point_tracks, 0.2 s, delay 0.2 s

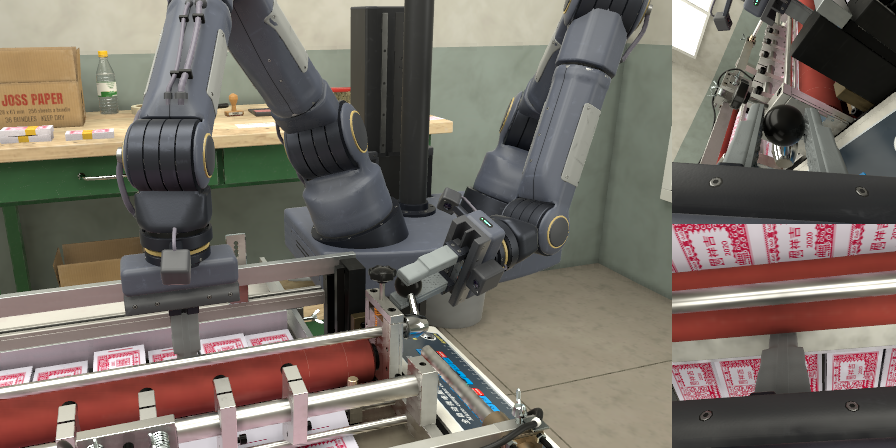R -157 147 670, 0 95 32, -95 10 -30, 0. L 80 71 721, -81 31 -50, -14 72 68, 31. Camera 427, -1 -95 -31
0: (177.6, 255.8, 0.632)
1: (196.5, 359.7, 0.673)
2: (177.3, 362.8, 0.667)
10: (478.8, 251.1, 0.781)
11: (400.7, 299.9, 0.738)
12: (410.6, 270.5, 0.704)

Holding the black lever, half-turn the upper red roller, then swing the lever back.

0: (178.0, 257.0, 0.639)
1: (196.6, 360.2, 0.679)
2: (177.6, 363.3, 0.673)
10: (477.5, 252.9, 0.784)
11: (402.2, 293.7, 0.732)
12: (405.9, 281.9, 0.718)
